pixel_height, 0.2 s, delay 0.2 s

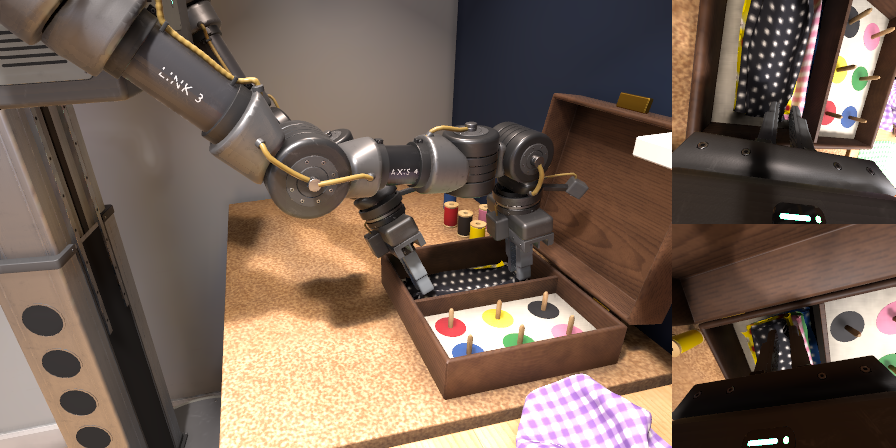R 277 407 632, 16 98 8, 19 5 -98, 16. L 113 407 603, 43 88 -19, 18 -29 -94, 16. Camera 461, -3 44 90, 100 6 0

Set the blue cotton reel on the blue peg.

R519248088500500500507 L420263088495499493507
